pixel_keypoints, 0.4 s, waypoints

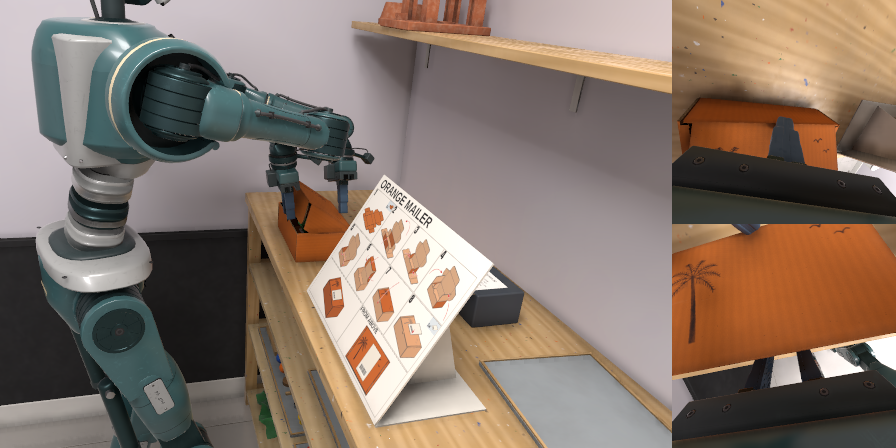R -119 -32 1405, 6 91 41, 28 38 -88, 30. L 18 -40 1452, 3 100 3, 30 2 -95, 0. Base. Camera 1408, 8 -93 -37

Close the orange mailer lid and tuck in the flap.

R449417502451479502456489502 L503407502505475500503475505 B500500500
